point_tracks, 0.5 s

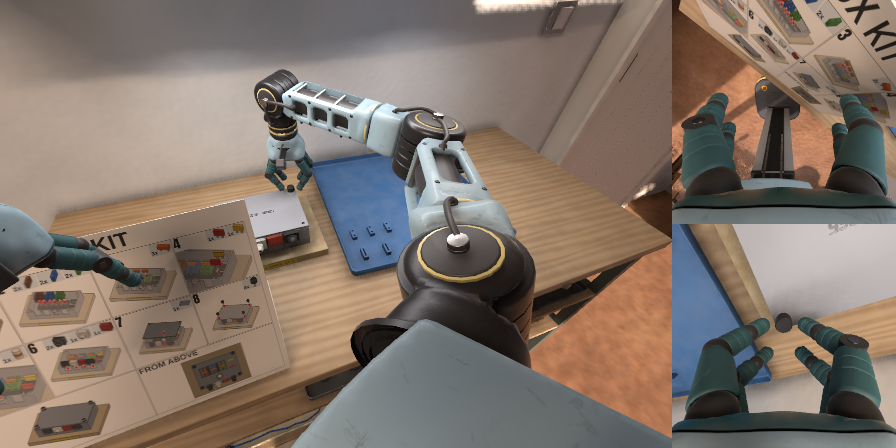R -111 -107 735, 0 65 76, -100 1 -1, 28, tips 18 -22 131, 19 22 131, -19 20 131, -19 -20 130. L -279 93 298, 0 71 71, 51 -61 61, 112, tips 19 66 131, 19 -66 131, -19 -66 131, -19 66 131. Base. Head -59 45. Camera 543, 0 -70 -71
0: (283.8, 137.7, 0.644)
1: (299.8, 179.6, 0.735)
2: (280.4, 179.7, 0.735)
3: (0.018, -0.022, 0.131)
4: (0.019, 0.022, 0.131)
5: (-0.019, 0.020, 0.131)
6: (-0.019, -0.020, 0.130)
10: (-53.3, 234.4, 0.213)
11: (119.6, 269.5, 0.338)
12: (-24.6, 375.7, 0.259)
13: (0.019, 0.066, 0.131)
14: (0.019, -0.066, 0.131)
15: (-0.019, -0.066, 0.131)
16: (-0.019, 0.066, 0.131)
base: (0.000, 0.000, 0.000)
head: (-1.031, 0.786)

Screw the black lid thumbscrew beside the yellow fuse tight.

0: (279.6, 138.9, 0.639)
1: (286.3, 177.0, 0.742)
2: (278.1, 188.6, 0.709)
4: (0.019, 0.023, 0.131)
5: (-0.019, 0.022, 0.131)
6: (-0.019, -0.022, 0.131)
10: (-53.4, 234.4, 0.213)
11: (119.7, 269.4, 0.338)
12: (-24.5, 375.7, 0.259)
